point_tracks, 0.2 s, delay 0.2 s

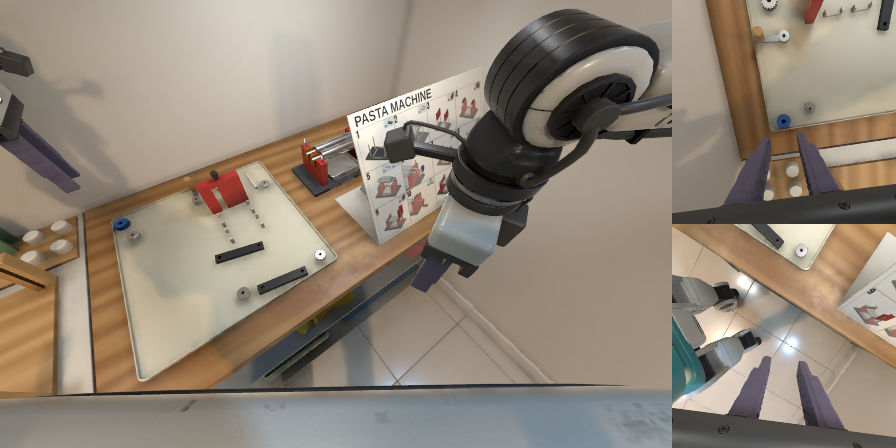R 136 69 351, 0 61 80, 52 -68 52, 37. L -550 -93 482, 0 60 80, 57 65 -50, 37. Base. Camera 491, 0 -61 -80
0: (459.3, 219.8, 0.256)
1: (419.1, 284.7, 0.336)
2: (431.4, 254.9, 0.366)
10: (1.2, 122.8, 0.386)
11: (67.6, 186.0, 0.467)
12: (67.7, 170.5, 0.496)
base: (0.000, 0.000, 0.000)

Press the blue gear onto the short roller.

0: (459.0, 219.8, 0.256)
1: (418.9, 284.7, 0.336)
2: (431.2, 254.8, 0.366)
10: (43.4, 155.1, 0.440)
11: (96.3, 206.7, 0.521)
12: (94.9, 191.7, 0.550)
